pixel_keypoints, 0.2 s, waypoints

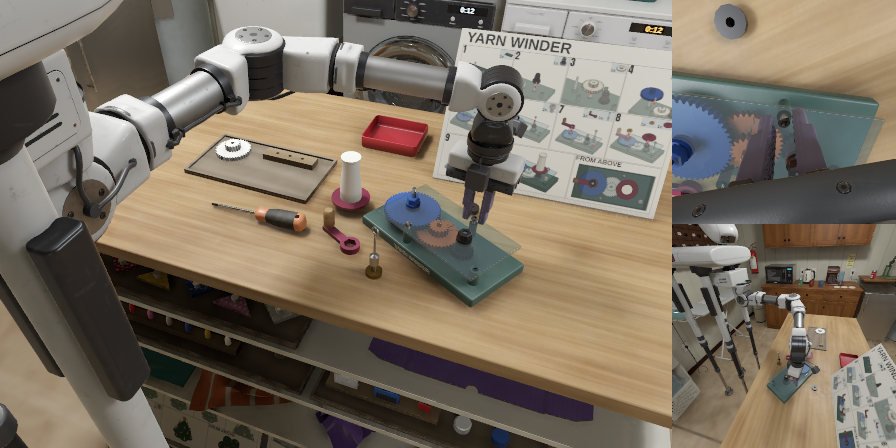R 240 -18 914, 1 76 65, 85 33 -40, 17. Base. Camera 1470, -1 -77 -64

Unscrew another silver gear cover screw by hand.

R649395500630474505645492494 B500500500
